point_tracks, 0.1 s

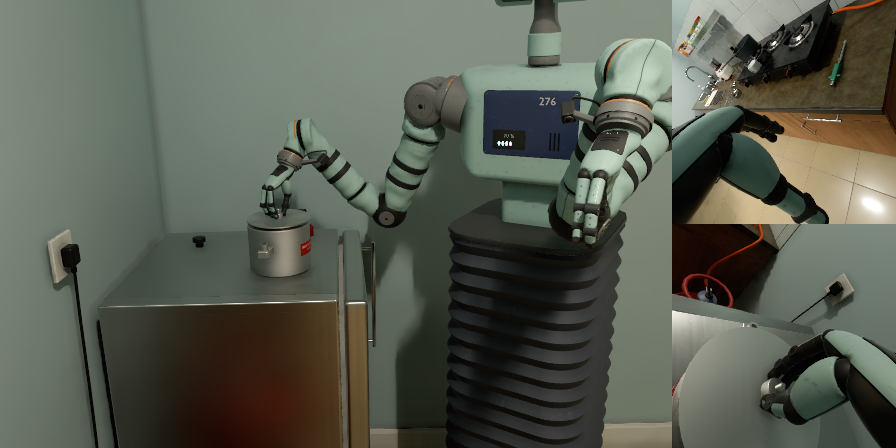R -140 -27 1430, 3 96 27, -75 20 -64, 14, tips 13 24 104, 21 50 106, 5 51 105. L 309 1 717, 3 96 27, 58 -24 78, 81, tips 13 10 103, 18 -89 104, 3 -90 105. Base. Camera 1349, -3 -96 -27
0: (274.1, 162.4, 1.397)
1: (282.4, 210.4, 1.441)
2: (271.0, 213.1, 1.419)
3: (0.013, 0.024, 0.104)
4: (0.021, 0.050, 0.106)
5: (0.005, 0.051, 0.105)
10: (600.6, 123.7, 0.684)
11: (601.1, 214.3, 0.756)
12: (581.1, 234.7, 0.677)
13: (0.013, 0.010, 0.103)
14: (0.018, -0.089, 0.104)
15: (0.003, -0.090, 0.105)
base: (0.000, 0.000, 0.000)

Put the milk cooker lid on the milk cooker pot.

0: (274.3, 165.7, 1.399)
1: (280.3, 214.1, 1.438)
2: (273.6, 215.7, 1.425)
3: (0.016, 0.042, 0.098)
4: (0.018, 0.039, 0.102)
5: (0.005, 0.043, 0.102)
10: (600.4, 123.7, 0.684)
11: (601.0, 214.3, 0.756)
12: (580.9, 234.7, 0.677)
